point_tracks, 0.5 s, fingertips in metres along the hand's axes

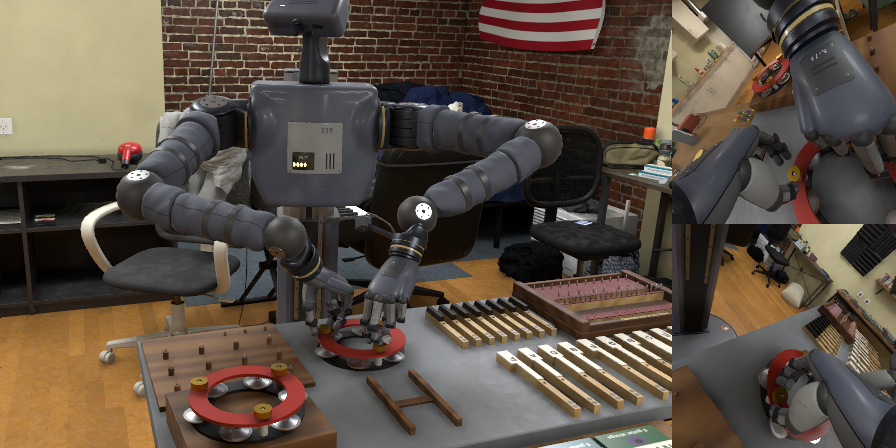R -22 191 1307, -3 96 27, 76 -15 63, 28, tips 15 25 125, 24 68 126, 6 69 125, -10 40 66, -21 39 60. L 79 193 1235, -3 96 27, 49 -22 84, 30, tips 15 -24 124, 24 -70 125, 6 -69 125, -10 -40 66, -22 -39 59. Base. Camera 584, 3 -96 -27
0: (324.9, 264.1, 1.275)
1: (313.2, 327.5, 1.292)
2: (333.0, 321.2, 1.322)
3 thumb: (0.015, 0.025, 0.125)
4 index: (0.024, 0.068, 0.126)
5 middle: (0.006, 0.069, 0.125)
6 ring: (-0.010, 0.040, 0.066)
7 little: (-0.021, 0.039, 0.060)
10: (382.2, 267.8, 1.203)
11: (385.3, 326.6, 1.257)
12: (373.0, 336.5, 1.214)
13 thumb: (0.015, -0.024, 0.124)
14 index: (0.024, -0.070, 0.125)
15 middle: (0.006, -0.069, 0.125)
16 ring: (-0.010, -0.040, 0.066)
17 little: (-0.022, -0.039, 0.059)
base: (0.000, 0.000, 0.000)

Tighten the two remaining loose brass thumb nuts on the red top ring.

0: (324.8, 264.1, 1.275)
1: (313.3, 327.5, 1.292)
2: (332.8, 321.3, 1.322)
4 index: (0.024, 0.068, 0.125)
6 ring: (-0.010, 0.040, 0.065)
7 little: (-0.021, 0.039, 0.059)
10: (382.0, 274.3, 1.207)
11: (385.1, 332.6, 1.260)
12: (372.8, 342.7, 1.218)
13 thumb: (0.016, -0.025, 0.124)
14 index: (0.023, -0.070, 0.125)
17 little: (-0.021, -0.039, 0.059)
